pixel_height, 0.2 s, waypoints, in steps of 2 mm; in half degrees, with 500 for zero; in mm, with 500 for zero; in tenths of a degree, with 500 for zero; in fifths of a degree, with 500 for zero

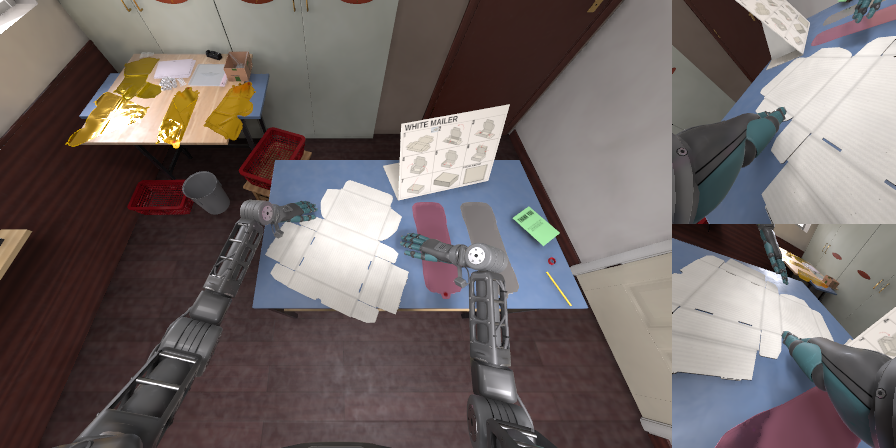R 304 756 223, 0 100 -9, -66 7 74, 28, tips 55 104 74, 26 140 101, 4 153 102, -17 145 97. L -151 774 369, -2 100 -9, -67 -7 -74, 30, tips 55 -104 74, 27 -144 97, 5 -154 102, -18 -145 97. Base. Head 0 64. Camera 1586, 0 90 44, 100 0 0

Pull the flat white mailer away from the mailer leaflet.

R419265399500500500500t500500500i501503496m500500499r500500500 L297226398501500500501t500500500i500499499m499500500r500500500 B500500500
